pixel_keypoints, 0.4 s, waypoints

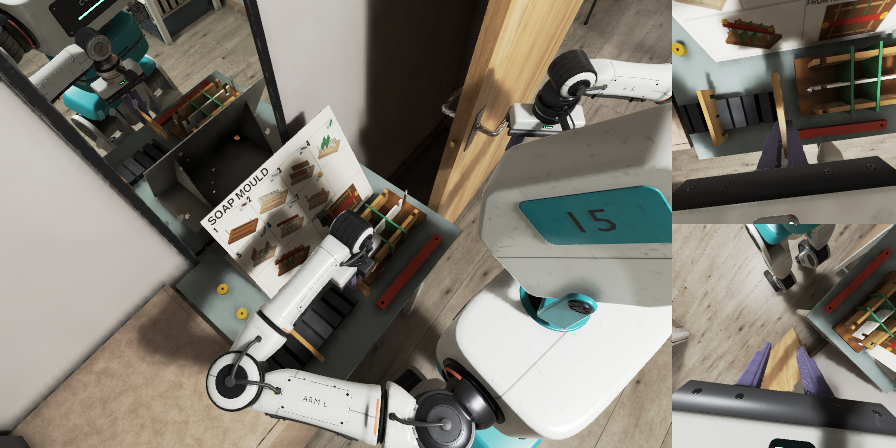R 418 -138 915, 6 46 89, -99 -7 10, 48. L 41 131 929, 6 46 89, 65 -69 32, 9. Base. Camera 1856, -5 -46 -89

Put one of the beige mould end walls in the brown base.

R701355500696409500665406500 L554463542553497535548505539 B500500500
